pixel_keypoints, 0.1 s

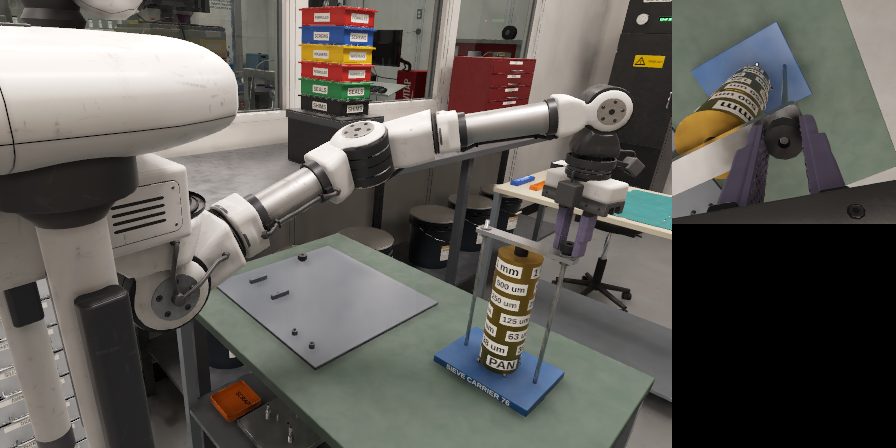R 389 36 751, -3 93 37, 47 34 -81, 25. Base. Camera 1440, 4 -93 -37

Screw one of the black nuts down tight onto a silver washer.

R748427501725524499735537503 B500500500
